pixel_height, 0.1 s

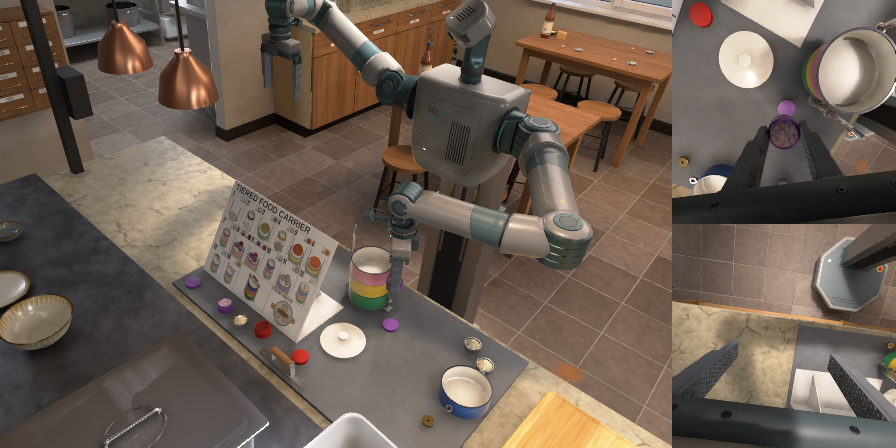R -147 643 1600, 0 100 0, 72 0 -69, 128. L 191 909 1006, 1 100 3, 13 -4 99, 44. Base. Camera 1102, 3 59 81, 100 -4 0

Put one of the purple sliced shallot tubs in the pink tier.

R281089459500500500500 L376263210500503502496 B500500500
